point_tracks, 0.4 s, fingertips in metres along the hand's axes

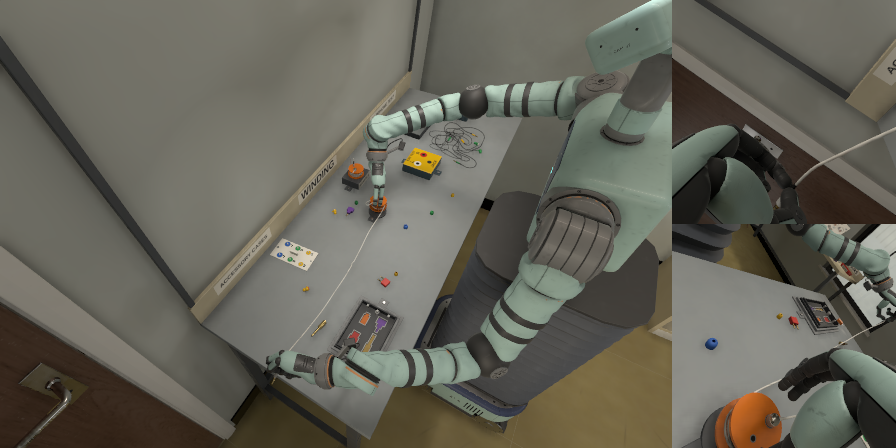R 136 -92 1140, 4 62 78, -10 78 -62, 60, tips 12 3 105, 18 76 105, 3 75 105. L -128 315 759, -58 54 61, 80 51 31, 0, tips 14 -31 91, 16 -45 92, 5 -37 57. Base. Camera 906, -3 -64 -77
0: (379.7, 166.2, 1.047)
1: (377.7, 185.2, 1.165)
2: (377.1, 203.5, 1.116)
3 thumb: (0.012, 0.003, 0.105)
4 index: (0.018, 0.076, 0.105)
5 middle: (0.003, 0.075, 0.105)
10: (304.8, 352.6, 0.686)
11: (278.9, 372.2, 0.762)
12: (270.9, 368.6, 0.756)
13 thumb: (0.014, -0.031, 0.091)
14 index: (0.016, -0.045, 0.092)
15 middle: (0.005, -0.037, 0.057)
base: (0.000, 0.000, 0.000)

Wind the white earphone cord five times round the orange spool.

0: (380.2, 165.8, 1.047)
1: (387.0, 188.2, 1.156)
2: (368.3, 199.9, 1.126)
10: (305.0, 352.2, 0.686)
11: (279.1, 371.9, 0.762)
12: (271.0, 368.2, 0.756)
13 thumb: (0.015, -0.034, 0.089)
14 index: (0.016, -0.042, 0.090)
